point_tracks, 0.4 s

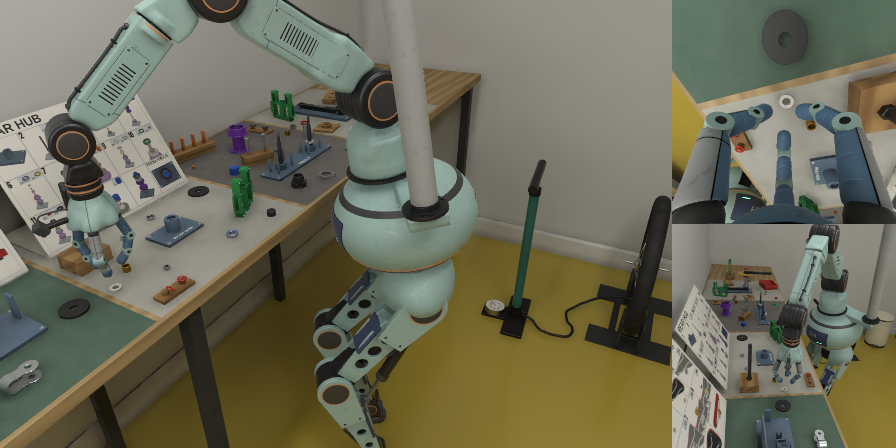R -435 75 1028, 4 86 50, -25 -48 84, 32, tips 0 -24 147, 21 12 146, -21 12 146. Base. Camera 1428, -4 -86 -50
0: (90.2, 206.8, 0.968)
1: (105.6, 269.6, 1.006)
2: (108.4, 255.0, 1.050)
3: (0.000, -0.024, 0.147)
4: (0.021, 0.012, 0.146)
5: (-0.021, 0.012, 0.146)
base: (0.000, 0.000, 0.000)

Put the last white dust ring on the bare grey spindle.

0: (96.8, 228.3, 0.995)
1: (111.5, 288.6, 1.034)
2: (114.2, 273.6, 1.077)
